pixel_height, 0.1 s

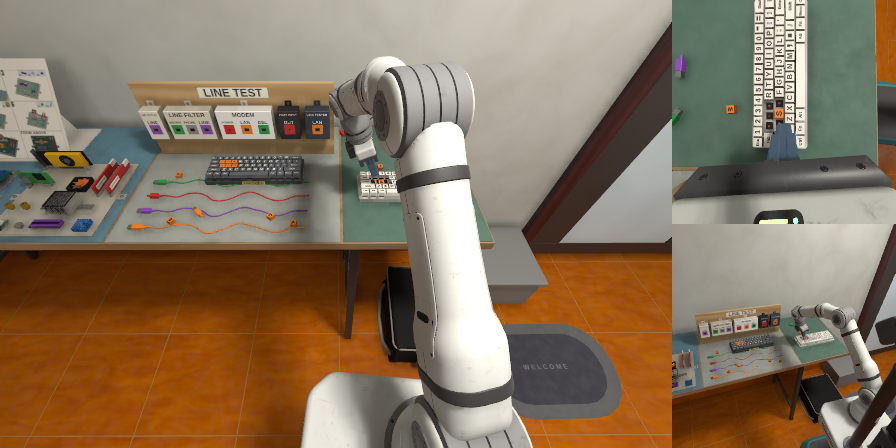R 105 552 671, 36 93 4, 9 0 -100, 0. Base. Camera 635, 0 76 65, 100 0 0

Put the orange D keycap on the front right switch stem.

R353174084500483500526
